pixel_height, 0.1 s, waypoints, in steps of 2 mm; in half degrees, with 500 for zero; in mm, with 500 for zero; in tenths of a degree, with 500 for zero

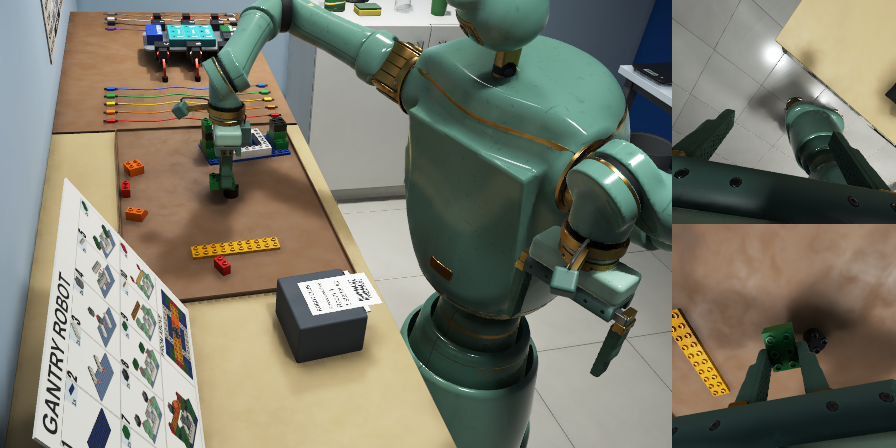R -155 671 1103, -1 100 -3, -21 3 98, 31. L 313 526 566, 0 100 0, -65 0 76, 110. Base. Camera 1563, 5 57 82, 100 -9 0

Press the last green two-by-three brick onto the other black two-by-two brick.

R259129456502484500469 L555333519500500500500 B500500500
